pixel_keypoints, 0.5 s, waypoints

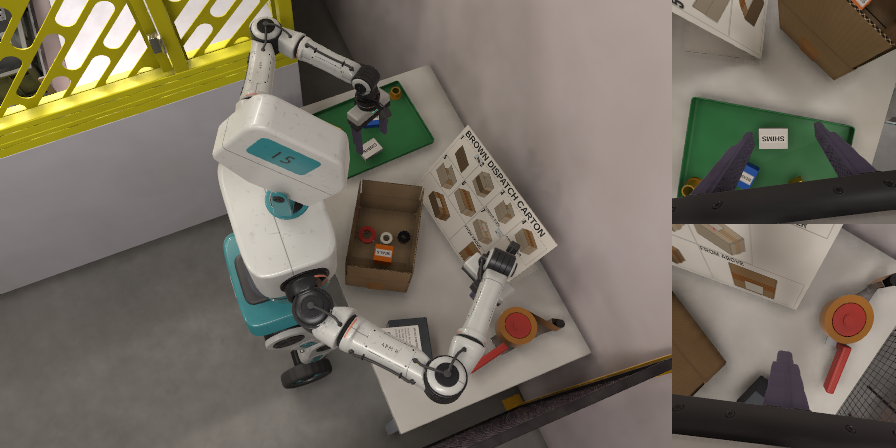R 377 190 1537, 1 38 92, 64 71 -30, 0. L 109 -258 1749, 11 49 86, -72 64 -27, 92. Base. Camera 1664, -1 -38 -92

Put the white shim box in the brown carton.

R648584500635599500640607500 L531326537521378536547353531
